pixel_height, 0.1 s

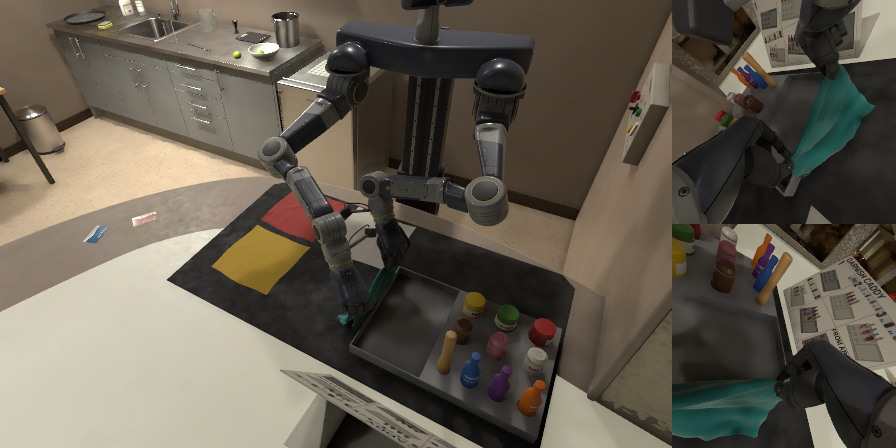R 20 895 651, 0 100 -1, 44 -1 -90, 0, tips 15 39 124, 17 52 125, 7 45 63, -10 43 55, -22 42 50. L 112 894 805, 1 100 -1, -41 2 91, 0, tips 15 -38 123, 17 -52 124, 7 -45 63, -10 -43 56, -22 -42 51. Base. Camera 989, -3 67 74, 100 4 0

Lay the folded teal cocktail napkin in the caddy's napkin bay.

R364314089500500500500t501507498i501494498m500500500r500499501l500500500 L393268089500500500500t501494498i501505498m500500500r500500500l500500500 B500500500
